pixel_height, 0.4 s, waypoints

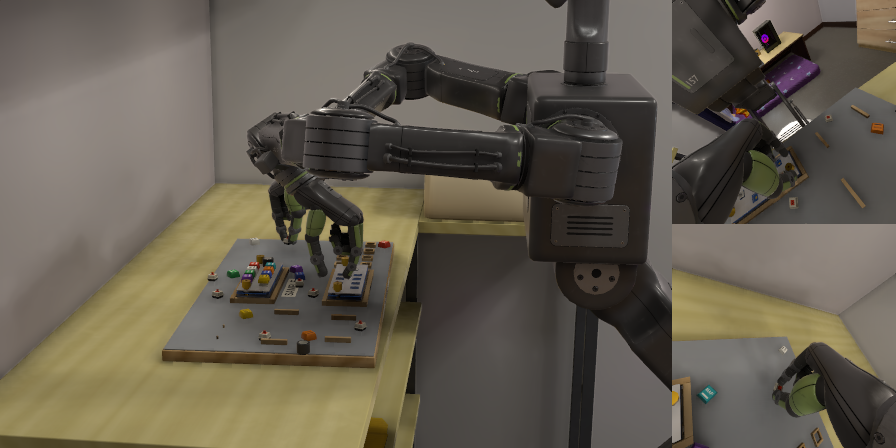R -87 528 1918, 0 100 0, -62 -1 78, 1, tips 15 34 124, 16 57 126, 6 44 70, -10 40 62, -21 40 56. L -3 507 1641, -2 99 -11, -98 0 21, 12, tips 15 -28 124, 15 -66 125, 7 -43 74, -10 -40 66, -22 -39 59. Base. Camera 581, 0 26 97, 100 0 0

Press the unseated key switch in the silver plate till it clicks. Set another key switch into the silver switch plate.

R309238069500461500499t501508498i501492498m500500495r500500497l500501497 L355287071509528498501t500501500i500499500m500500500r500500498l500500500 B500500500
